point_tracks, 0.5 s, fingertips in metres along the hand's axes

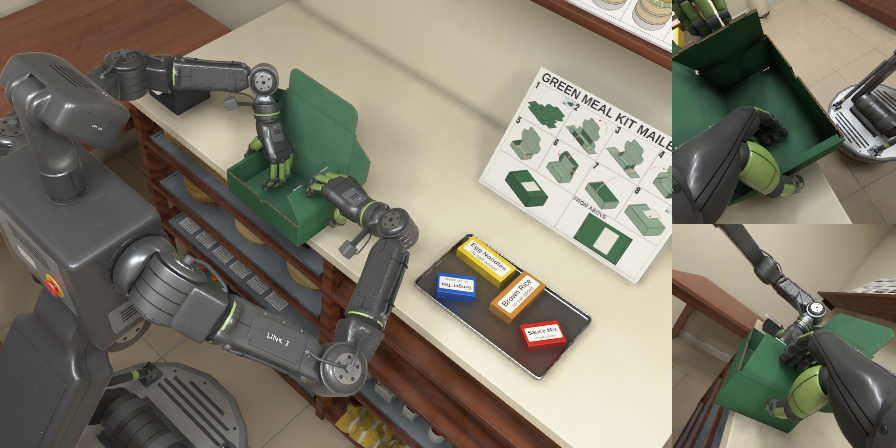R -32 -36 1518, -43 18 88, -52 -85 -8, 56, tips 15 11 124, 21 80 125, 5 84 126, -12 83 122, -27 86 109. L -181 -116 1675, -40 62 68, -63 -72 29, 59, tips 15 -9 124, 21 -84 126, 4 -81 125, -11 -82 120, -27 -81 109. Base. Camera 2084, 5 -65 -76
0: (345.1, 193.4, 1.412)
1: (329.0, 221.3, 1.521)
2: (310.3, 190.4, 1.515)
3 thumb: (0.015, 0.011, 0.124)
4 index: (0.021, 0.080, 0.125)
5 middle: (0.005, 0.084, 0.126)
6 ring: (-0.012, 0.083, 0.122)
7 little: (-0.027, 0.086, 0.109)
10: (275.1, 136.8, 1.594)
11: (247.2, 161.1, 1.687)
12: (267.5, 184.9, 1.664)
13 thumb: (0.015, -0.009, 0.124)
14 index: (0.021, -0.084, 0.126)
15 middle: (0.004, -0.081, 0.125)
16 ring: (-0.011, -0.082, 0.120)
17 little: (-0.027, -0.081, 0.109)
base: (0.000, 0.000, 0.000)

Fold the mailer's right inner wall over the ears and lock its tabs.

0: (333.0, 192.0, 1.445)
1: (319.2, 221.0, 1.552)
2: (300.5, 191.8, 1.549)
3 thumb: (0.015, 0.013, 0.124)
4 index: (0.021, 0.082, 0.125)
5 middle: (0.004, 0.082, 0.125)
6 ring: (-0.012, 0.082, 0.122)
7 little: (-0.027, 0.084, 0.109)
10: (274.5, 140.4, 1.605)
11: (245.2, 163.2, 1.695)
12: (264.9, 187.3, 1.675)
13 thumb: (0.015, -0.010, 0.125)
14 index: (0.021, -0.083, 0.126)
15 middle: (0.004, -0.083, 0.125)
16 ring: (-0.012, -0.078, 0.121)
